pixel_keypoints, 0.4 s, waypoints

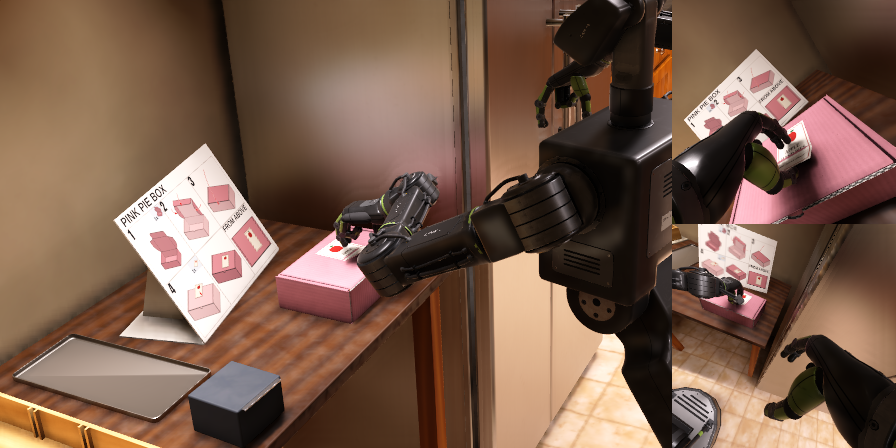R 467 -209 1988, -1 99 16, -80 -10 59, 76, tips 15 1 124, 24 92 126, 7 92 125, -10 40 66, -22 39 59. L 42 43 2051, -21 81 55, 83 45 -34, 36, tips 15 -19 123, 23 -70 125, 7 -69 126, -10 -40 64, -21 -40 58. Base. Camera 992, -9 -91 -41

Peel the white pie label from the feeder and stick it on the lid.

R728258500746348501705345499t500500500i500500500m500499501r500500500l500500500 L512455513530536499505531506t500501502i500500500m500500500r500500503l500500502 B500500500
